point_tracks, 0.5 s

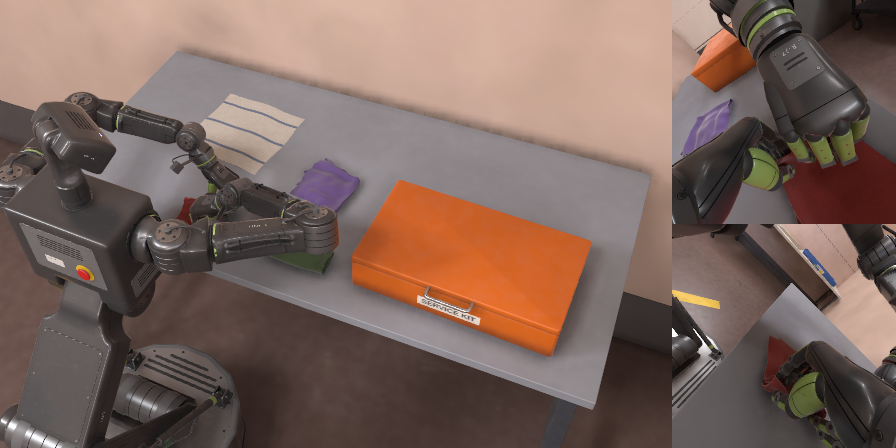R -348 16 2071, -4 61 79, -91 -35 22, 14, tips 15 30 124, 21 59 127, 4 60 126, -13 60 123, -30 63 111. L -312 -41 2122, -10 74 67, -91 -34 24, 12, tips 15 -34 124, 21 -60 127, 4 -63 125, -13 -62 123, -30 -63 111. Base. Camera 1562, -2 -67 -74
0: (201.5, 200.7, 1.976)
1: (211.2, 231.2, 2.067)
2: (200.1, 226.8, 2.074)
3: (0.015, 0.030, 0.124)
4: (0.021, 0.059, 0.127)
5: (0.004, 0.060, 0.126)
6: (-0.013, 0.060, 0.123)
7: (-0.030, 0.063, 0.111)
10: (221.9, 174.1, 2.042)
11: (216.8, 206.1, 2.126)
12: (227.0, 210.0, 2.118)
13: (0.015, -0.034, 0.124)
14: (0.021, -0.060, 0.127)
15: (0.004, -0.063, 0.125)
16: (-0.013, -0.062, 0.123)
17: (-0.030, -0.063, 0.111)
base: (0.000, 0.000, 0.000)

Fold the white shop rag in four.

0: (201.4, 200.7, 1.976)
1: (215.2, 232.7, 2.064)
2: (196.1, 225.2, 2.077)
3: (0.015, 0.020, 0.124)
4: (0.021, 0.073, 0.125)
5: (0.004, 0.073, 0.125)
6: (-0.012, 0.073, 0.121)
7: (-0.028, 0.075, 0.110)
10: (221.9, 174.1, 2.042)
11: (212.6, 204.5, 2.129)
12: (231.3, 211.6, 2.115)
13: (0.015, -0.019, 0.124)
14: (0.021, -0.074, 0.126)
15: (0.004, -0.074, 0.125)
16: (-0.012, -0.073, 0.122)
17: (-0.027, -0.076, 0.109)
